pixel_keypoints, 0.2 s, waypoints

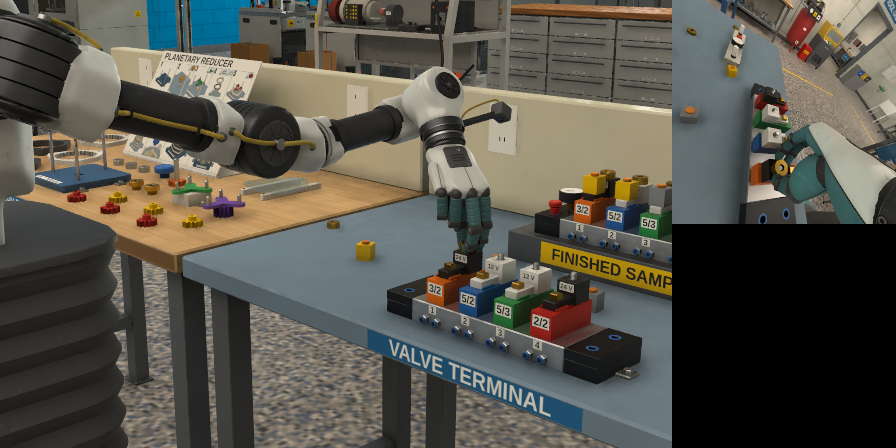R 190 24 1418, 2 96 26, 26 25 -93, 17, tips 14 30 124, 24 62 125, 6 63 125, -10 43 56, -22 42 51. Base. Camera 513, -1 -96 -26

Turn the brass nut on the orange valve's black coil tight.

R633401501623517501638528500t500498500i500501500m500501500r500500500l500500500 B500500500
